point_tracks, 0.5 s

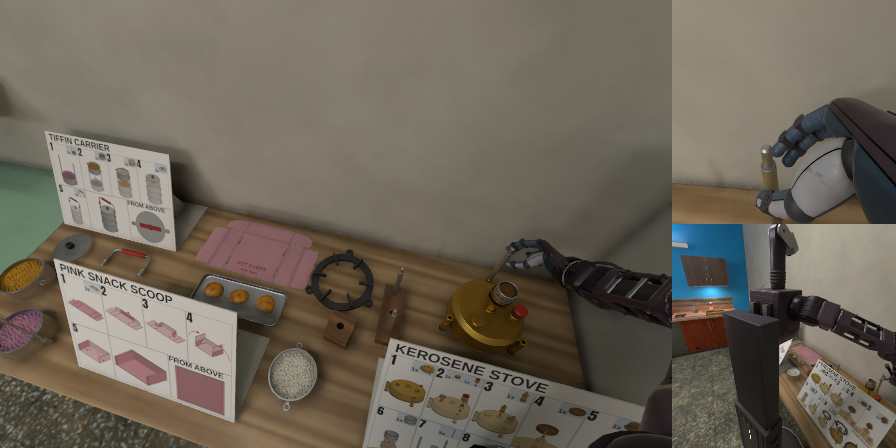R 418 77 748, -59 21 78, 47 -69 55, 29, tips 12 19 105, 19 60 106, 6 60 105, -8 34 55, -19 34 49. Base. Camera 818, 0 -62 -78
0: (569.1, 247.7, 0.655)
1: (508.4, 263.1, 0.735)
2: (511.8, 247.9, 0.761)
3: (0.012, 0.019, 0.105)
4: (0.019, 0.060, 0.106)
5: (0.006, 0.060, 0.105)
6: (-0.008, 0.034, 0.055)
7: (-0.019, 0.034, 0.049)
base: (0.000, 0.000, 0.000)

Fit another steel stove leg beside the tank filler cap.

0: (588.4, 241.6, 0.598)
1: (519.2, 257.7, 0.677)
2: (521.7, 237.2, 0.702)
3: (0.012, 0.016, 0.105)
4: (0.019, 0.062, 0.106)
5: (0.006, 0.063, 0.105)
6: (-0.009, 0.034, 0.055)
7: (-0.018, 0.034, 0.048)
